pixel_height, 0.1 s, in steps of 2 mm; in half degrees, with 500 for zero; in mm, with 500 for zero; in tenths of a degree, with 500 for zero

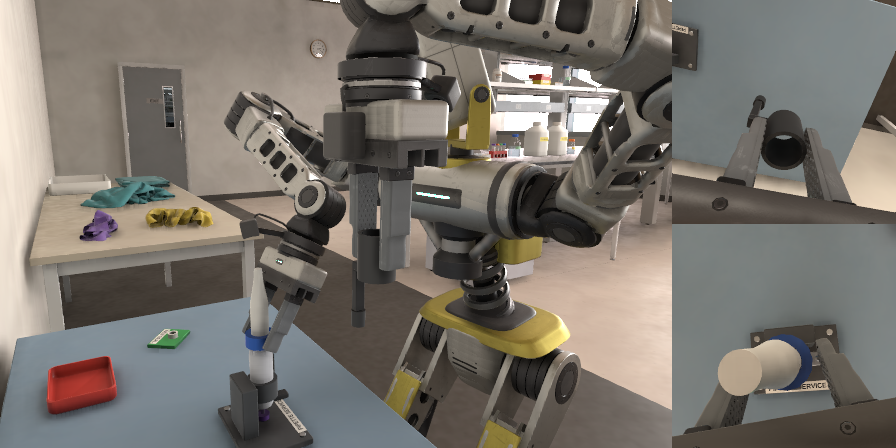R -107 298 647, -40 87 -29, -58 0 81, 56. L 36 104 396, 0 100 0, 49 0 -87, 32. Base. Camera 1208, 0 20 98, 100 0 0

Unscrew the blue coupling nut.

R260334455500557500500 L377248552500500500486 B500500500
